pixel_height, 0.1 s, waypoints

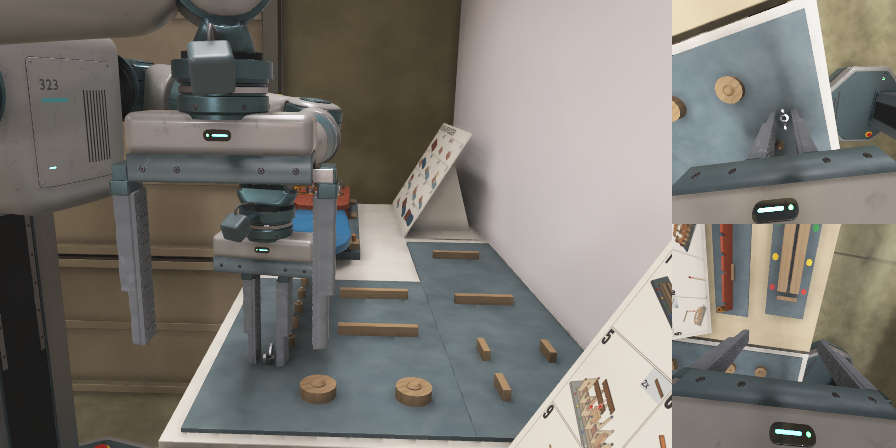R -79 184 399, 0 100 0, -100 0 3, 128. L -84 346 669, -1 100 0, -99 -1 17, 26. Base. Camera 360, 0 24 97, 100 -2 0

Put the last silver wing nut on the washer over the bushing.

R232325176500500500500 L267353014499500499474 B500500500
